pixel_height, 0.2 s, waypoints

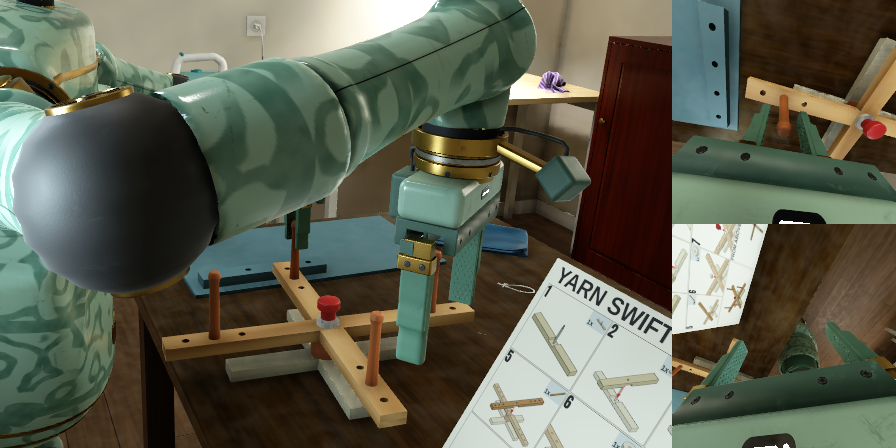R 97 267 541, 0 100 -1, -45 -1 -89, 110. L -41 445 1163, 1 100 1, 40 0 -92, 38. Base. Camera 585, 2 34 94, 100 -5 0

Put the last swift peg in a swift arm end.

L296223163 B500500500
